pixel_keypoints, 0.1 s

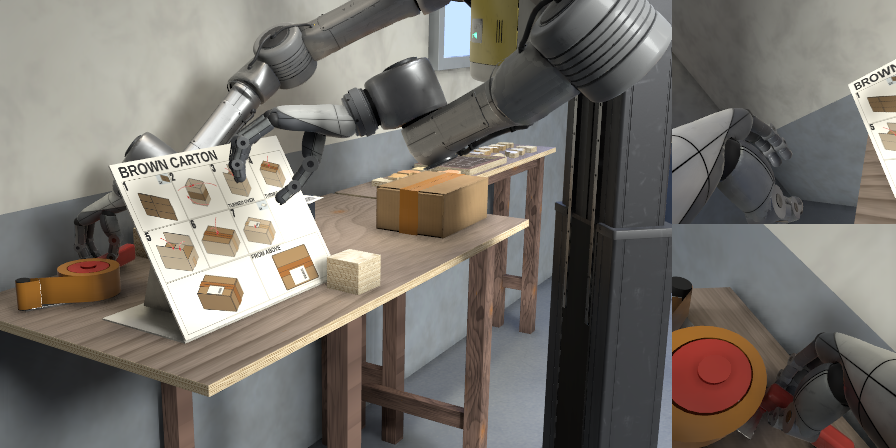R -450 75 1604, 1 97 24, -97 -5 24, 16, tips 16 32 134, 26 65 135, 8 64 135, -11 64 130. L -99 -56 1136, -50 85 17, 86 47 19, 46, tips 13 -19 134, 25 -82 135, 7 -82 135, -12 -83 131. Base. Camera 485, 0 -97 -24

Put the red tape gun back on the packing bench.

R260465500270558501259556499t499502499i499499500m500500500 L478323502450452503414420506t501495500i499505500m500505500r500505500 B500500500
